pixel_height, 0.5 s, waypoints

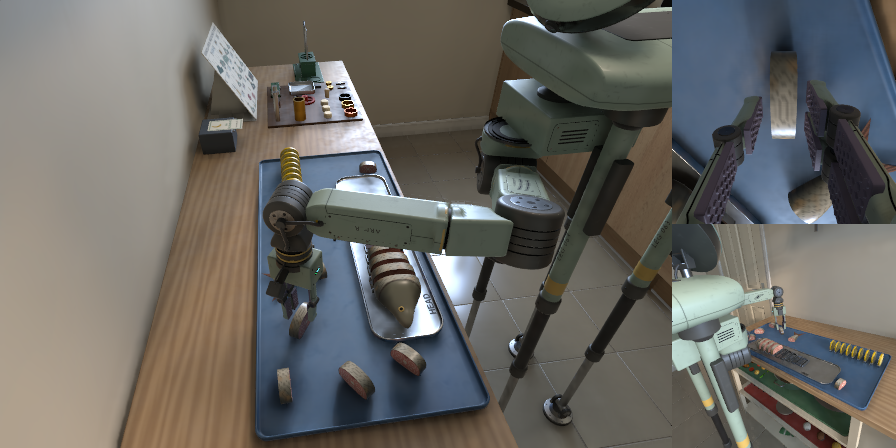R -84 642 532, 0 100 0, -92 0 39, 34. Base. Camera 700, -2 63 78, 100 2 0

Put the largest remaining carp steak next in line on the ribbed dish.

R301310050501501500480 B500500500
